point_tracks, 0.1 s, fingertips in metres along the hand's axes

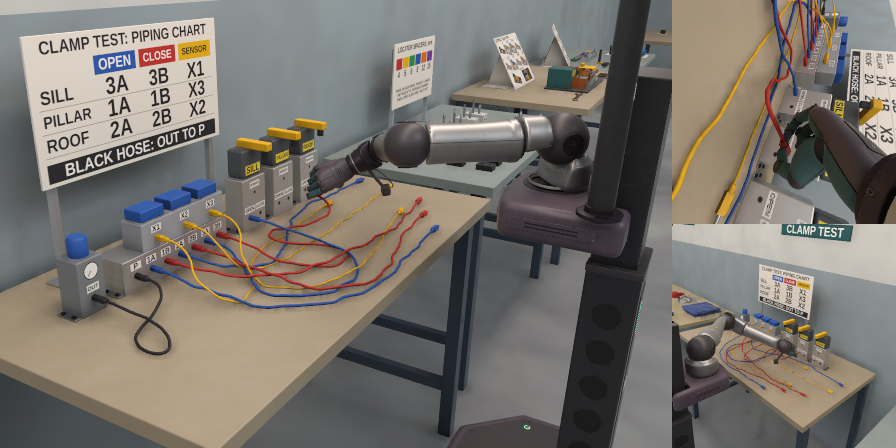R -62 -80 1858, -56 36 75, -70 28 -66, 3, tips 18 33 107, 19 58 108, 6 45 63, -10 43 56, -22 42 51. Base. Camera 671, 2 -93 -37
0: (337.2, 175.7, 1.769)
1: (315.4, 192.7, 1.866)
2: (309.3, 194.9, 1.851)
3 thumb: (0.018, 0.033, 0.107)
4 index: (0.019, 0.058, 0.108)
5 middle: (0.006, 0.045, 0.063)
6 ring: (-0.010, 0.043, 0.056)
7 little: (-0.022, 0.042, 0.051)
base: (0.000, 0.000, 0.000)

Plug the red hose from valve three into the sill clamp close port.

0: (323.4, 182.0, 1.734)
1: (298.5, 202.6, 1.820)
2: (293.8, 204.8, 1.804)
3 thumb: (0.018, 0.041, 0.103)
4 index: (0.020, 0.050, 0.104)
5 middle: (0.007, 0.045, 0.062)
6 ring: (-0.010, 0.043, 0.055)
7 little: (-0.021, 0.041, 0.051)
